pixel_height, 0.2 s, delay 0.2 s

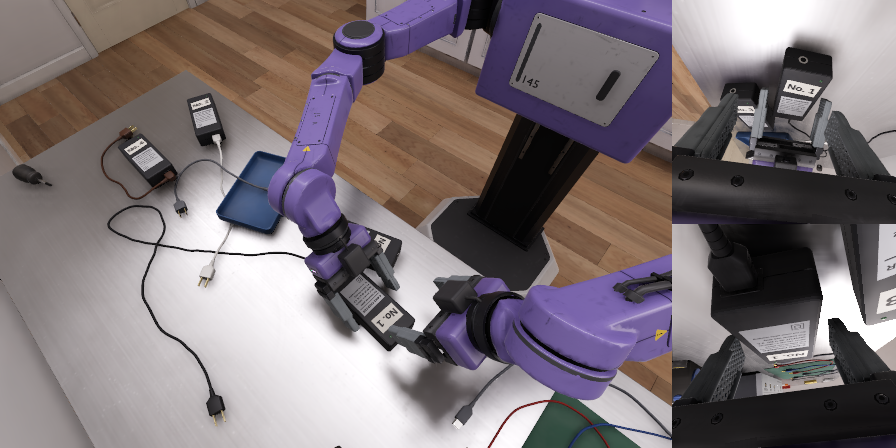R 21 559 213, 44 77 -47, 72 1 69, 84. L 90 492 172, -40 82 41, -72 0 -70, 87. Camera 594, -5 84 54, 100 6 0

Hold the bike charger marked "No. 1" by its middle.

R359282076504500503491 L409305099498501498500
